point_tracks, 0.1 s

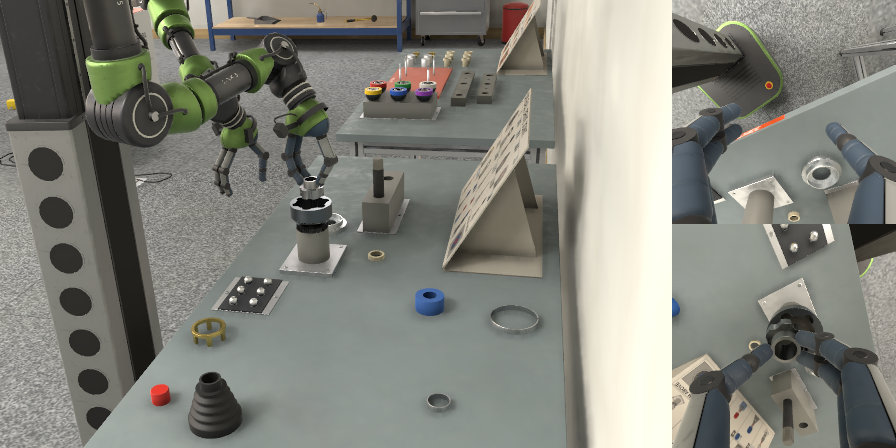R -48 -92 1455, 6 91 40, -82 -19 54, 22, tips 0 -20 145, 12 20 146, -12 19 146. L -209 -96 1706, 4 91 41, 72 -31 62, 87, tips 0 53 145, 12 -51 147, -12 -51 147. Base. Camera 706, -5 -91 -41
0: (306.1, 116.0, 1.407)
1: (319.4, 177.6, 1.444)
2: (301.9, 174.2, 1.467)
3: (0.000, -0.020, 0.145)
4: (0.012, 0.020, 0.146)
5: (-0.012, 0.019, 0.146)
10: (238.1, 130.3, 1.656)
11: (261.5, 174.6, 1.739)
12: (224.2, 187.7, 1.672)
13: (0.000, 0.053, 0.145)
14: (0.012, -0.051, 0.147)
15: (-0.012, -0.051, 0.147)
base: (0.000, 0.000, 0.000)

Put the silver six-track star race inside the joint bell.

0: (304.4, 117.2, 1.425)
1: (314.1, 177.4, 1.466)
2: (302.8, 175.2, 1.481)
3: (0.000, -0.011, 0.142)
4: (0.012, 0.012, 0.144)
5: (-0.012, 0.013, 0.144)
10: (238.0, 130.3, 1.656)
11: (261.6, 174.5, 1.739)
12: (224.1, 187.7, 1.672)
14: (0.012, -0.052, 0.147)
15: (-0.012, -0.052, 0.147)
